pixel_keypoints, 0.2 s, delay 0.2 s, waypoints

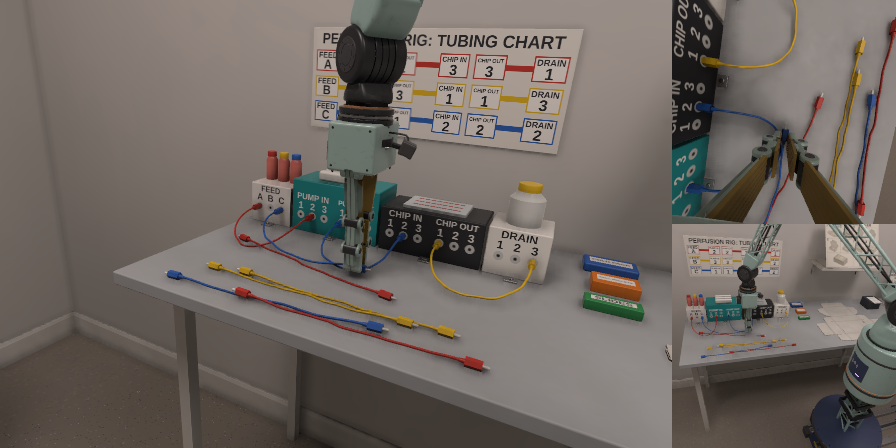R 35 59 792, -5 95 32, -42 27 -87, 12. Base. Camera 343, 6 -95 -32

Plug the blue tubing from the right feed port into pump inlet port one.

R498413555495504546495509558 B500500500
